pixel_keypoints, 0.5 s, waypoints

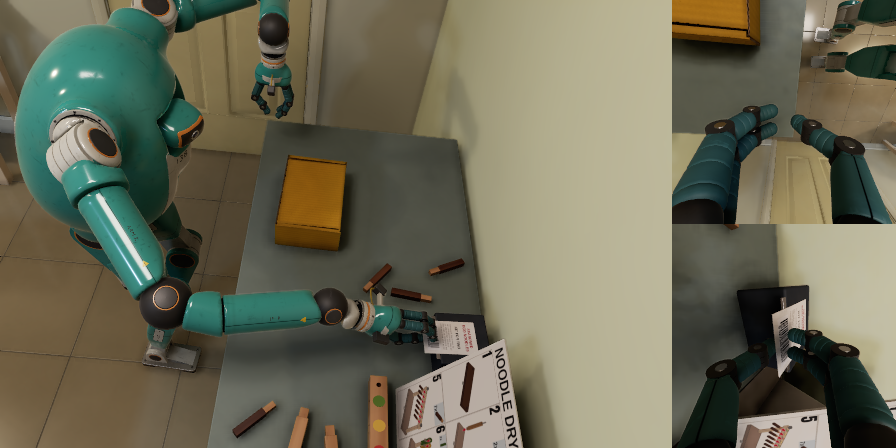R 189 232 1159, 86 31 40, 51 -53 -68, 9, tips 0 -15 146, 12 12 147, -12 11 147. L -164 -299 1453, -9 62 78, -99 -10 -4, 14, tips 0 16 145, 12 -15 147, -12 -15 147. Base. Camera 1956, 10 -62 -77

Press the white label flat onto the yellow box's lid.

R541643500585666498592660503t500507500i500493500m500494500 L437271500429326500445329500t500500500i500499500m500500500 B500500500
